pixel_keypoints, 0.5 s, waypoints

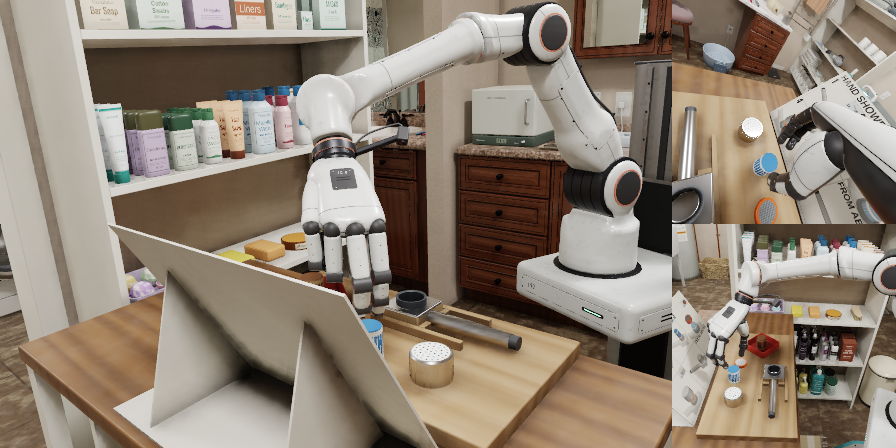R 40 98 778, 6 96 29, 11 28 -95, 56, tips 21 28 177, 34 105 178, 9 105 178, -14 57 93, -31 55 84. Base. Camera 446, -6 -96 -28

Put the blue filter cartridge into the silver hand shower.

R525527515526629509534660520t500508499i500496499m500496499r500500499l501500499 B500500500
